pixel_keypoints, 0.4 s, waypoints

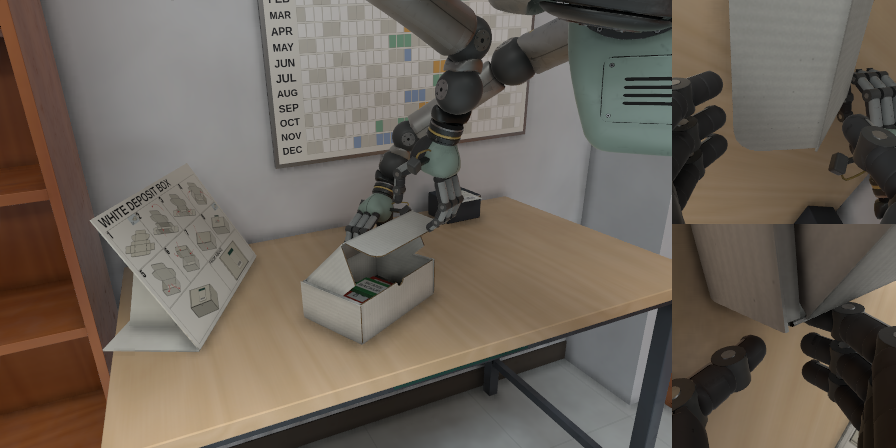R 64 69 1116, -35 92 -20, -58 -38 -72, 22, tips 0 -21 145, 23 19 146, 0 19 146, -23 19 147. L 159 -31 906, -19 81 55, -72 -50 49, 76, tips 0 48 145, 23 -46 147, 0 -46 147, -23 -46 147. Base. Camera 511, -6 -94 -35

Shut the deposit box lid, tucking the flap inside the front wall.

R542473500531547502520536498t500500500i500500500m500500500r500500500 L598402509560465508596501513t500499500i500501499m500501500r500501499 B500500500
